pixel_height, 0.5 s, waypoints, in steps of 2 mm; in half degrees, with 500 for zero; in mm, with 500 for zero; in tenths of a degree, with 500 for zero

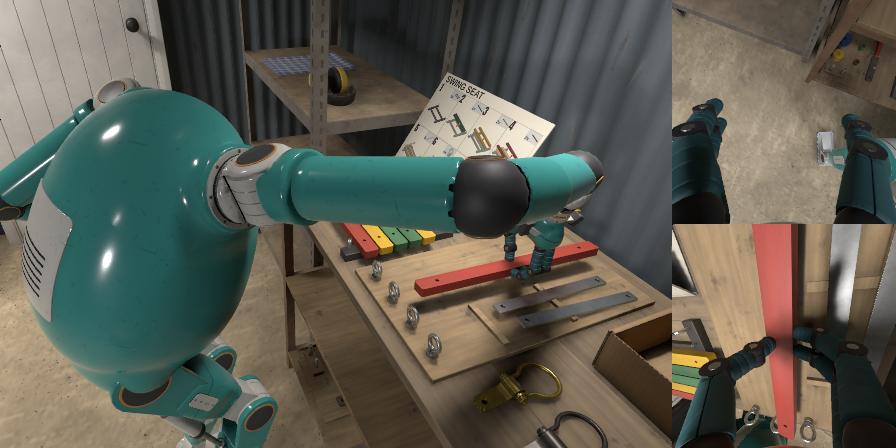R 368 547 705, -9 96 25, 34 26 -90, 17, tips 0 -17 143, 12 17 145, -12 17 145. L -429 858 1122, 39 86 33, 65 0 -76, 126, tips 0 75 145, 12 -74 147, -12 -74 147. Base. Camera 1441, 2 55 83, 100 -3 0

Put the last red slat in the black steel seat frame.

R516251461500500500485t500529484i500478490m500479491 L185250291
